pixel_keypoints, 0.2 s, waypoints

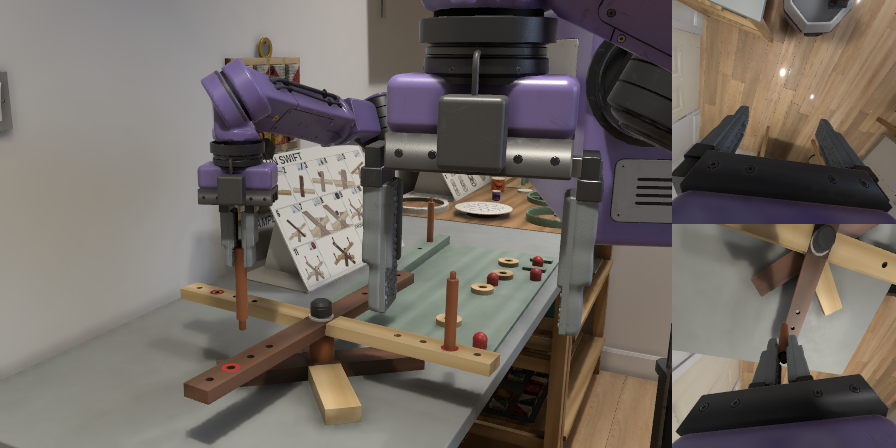R -126 42 939, 0 97 24, 99 3 -11, 14. L 78 41 402, -1 97 24, 95 8 -31, 94. Base. Camera 490, 0 -97 -24

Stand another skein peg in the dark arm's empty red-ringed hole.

R400416489395551488410552490 L646284500 B500500500
